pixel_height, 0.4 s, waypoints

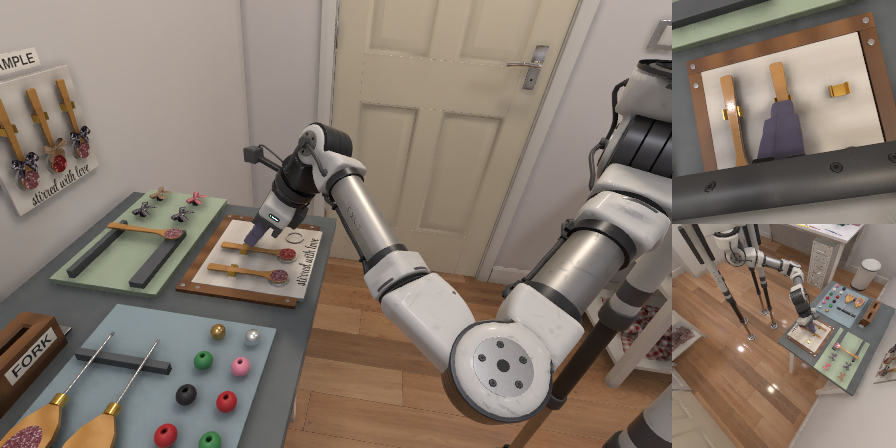R -122 410 538, -54 84 8, 14 0 99, 0. Base. Camera 452, 4 57 82, 100 -7 0

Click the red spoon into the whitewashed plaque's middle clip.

R251248016 B500500500
